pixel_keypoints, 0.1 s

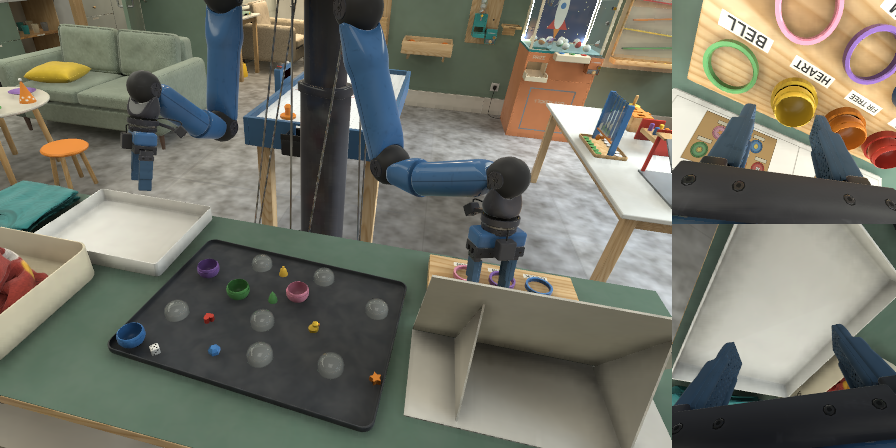R -485 -108 1026, -16 95 28, 55 32 -77, 94. L 305 122 829, -2 92 39, 99 -3 12, 57. Base. Camera 625, 4 -84 -55

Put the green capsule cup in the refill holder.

R307361500 L639499491649578494609581493 B500500500
